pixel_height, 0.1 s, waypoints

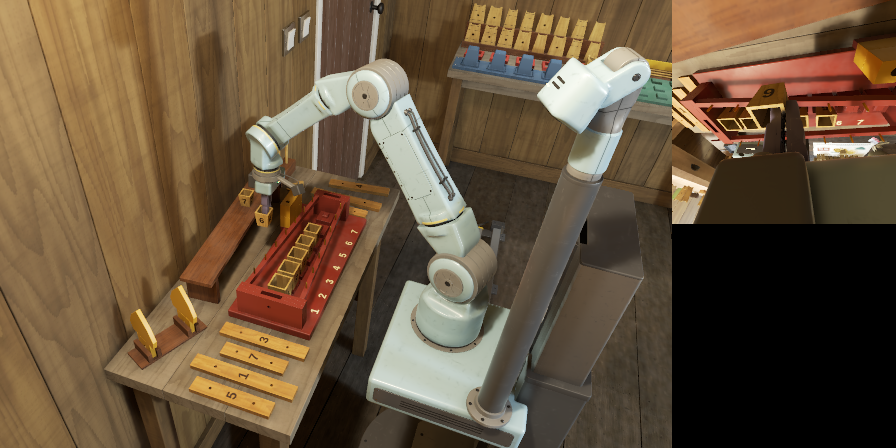R -135 813 1080, -3 100 -9, 28 10 96, 3. Base. Camera 979, 3 62 78, 100 -5 0

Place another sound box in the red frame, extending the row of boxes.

R287198174500496499497 B500500500
